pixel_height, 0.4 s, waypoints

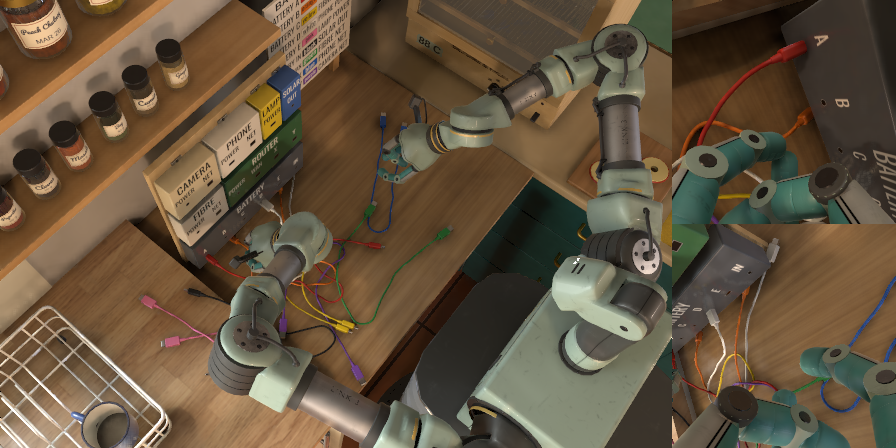R 125 1164 734, -62 77 16, 74 64 -19, 31, tips 0 28 103, 18 10 147, -18 11 147. L -147 1245 563, -50 82 27, -71 -57 41, 12, tips 0 -28 100, 7 -3 146, -7 -3 146. Base. Camera 1333, 2 89 45, 100 -2 0

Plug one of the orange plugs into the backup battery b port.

R381160169500500500501t500500499i500500500m501501500 L274253087492487483498t500499501i499500500m501500500 B500500500
